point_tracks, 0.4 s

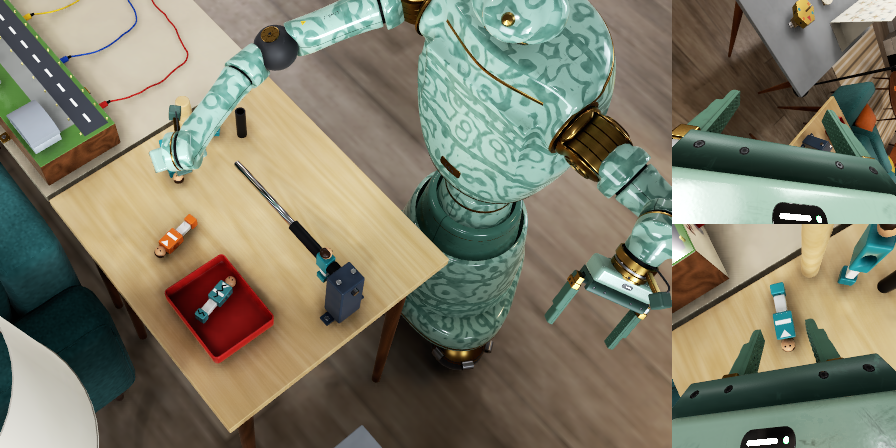R -356 -149 1912, -26 -2 97, 91 -34 24, 56. L 400 168 1409, -46 78 43, -89 -38 -27, 110. Base. Camera 1688, 5 -49 -87
0: (178.0, 152.4, 1.796)
1: (156.8, 161.0, 1.903)
2: (189.8, 150.1, 1.921)
10: (626.4, 271.1, 1.357)
11: (548.8, 312.7, 1.391)
12: (613.7, 340.4, 1.426)
base: (0.000, 0.000, 0.000)

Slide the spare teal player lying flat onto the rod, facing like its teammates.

0: (175.9, 152.1, 1.817)
1: (155.3, 160.4, 1.924)
2: (187.9, 149.8, 1.942)
10: (626.5, 271.1, 1.357)
11: (548.9, 312.7, 1.391)
12: (613.7, 340.5, 1.426)
